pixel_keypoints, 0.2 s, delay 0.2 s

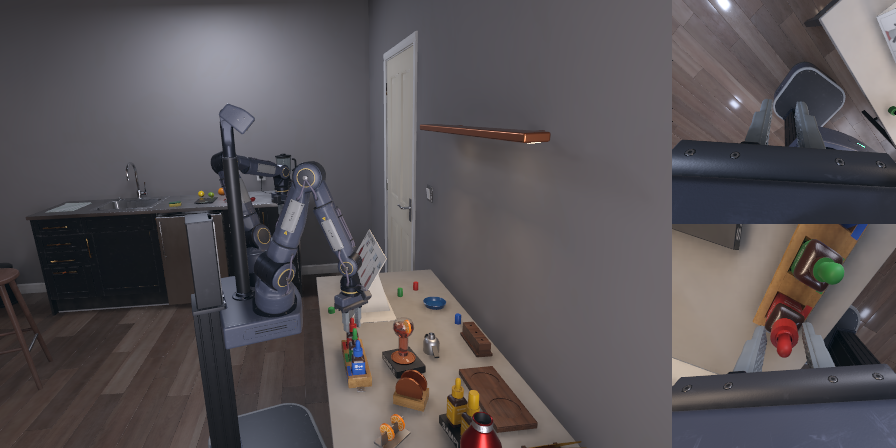R 55 346 1398, 4 96 26, -78 19 -59, 39. L -253 -32 1999, 4 96 26, 77 13 -63, 25. Base. Camera 808, -4 -96 -26

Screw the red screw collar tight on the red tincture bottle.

R514601500515643508514656492 L446453500451490500444488500 B500500500
